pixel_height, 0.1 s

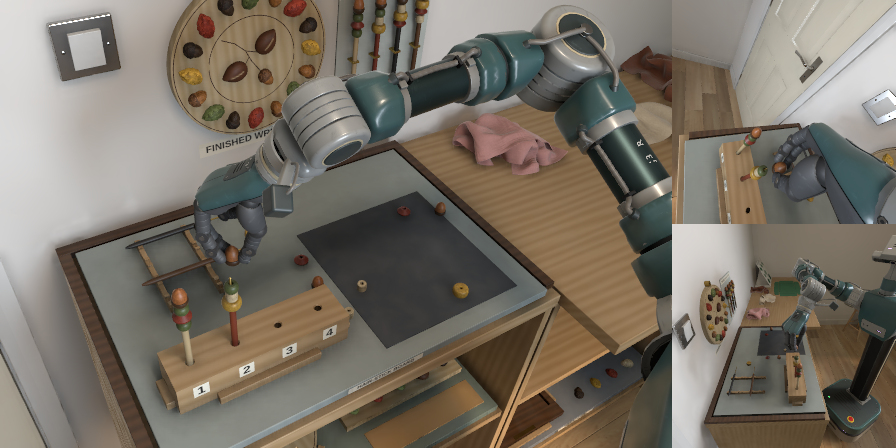R -96 553 556, 0 100 0, -97 0 24, 10, tips 15 33 124, 24 59 125, 6 58 126, -10 43 56, -22 42 51. Base. Camera 785, 3 67 74, 100 -5 0

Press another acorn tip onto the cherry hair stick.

R230256227500500500490t501511497i499495498m500494498r500500500l501500500 B500500500
